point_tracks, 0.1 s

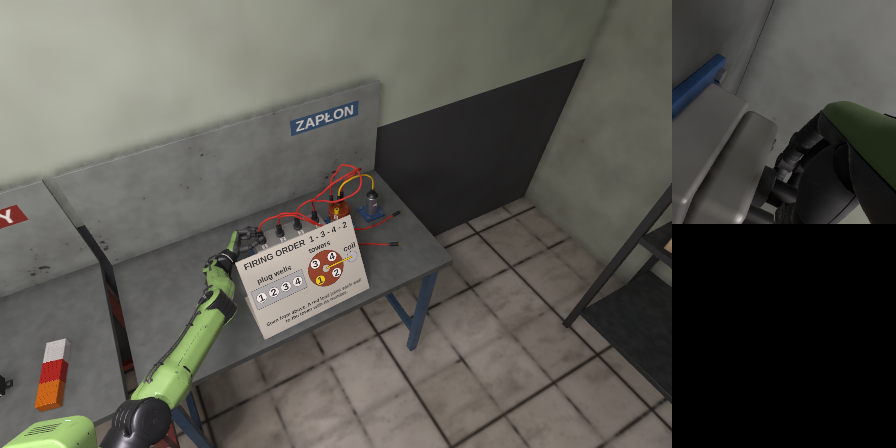R -289 48 1617, 90 -28 34, -43 -71 56, 14, tips 5 30 123, 22 59 125, 3 60 124, -10 43 56. Base. Camera 1348, -1 -67 -75
0: (227.7, 245.0, 1.576)
1: (260.4, 239.0, 1.608)
2: (257.4, 232.4, 1.627)
3: (0.005, 0.030, 0.123)
4: (0.022, 0.059, 0.125)
5: (0.003, 0.060, 0.124)
6: (-0.010, 0.043, 0.056)
base: (0.000, 0.000, 0.000)

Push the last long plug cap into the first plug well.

0: (227.9, 246.9, 1.580)
1: (259.8, 239.6, 1.618)
2: (258.0, 235.8, 1.629)
3: (0.019, 0.067, 0.106)
4: (0.020, 0.040, 0.117)
5: (0.005, 0.043, 0.115)
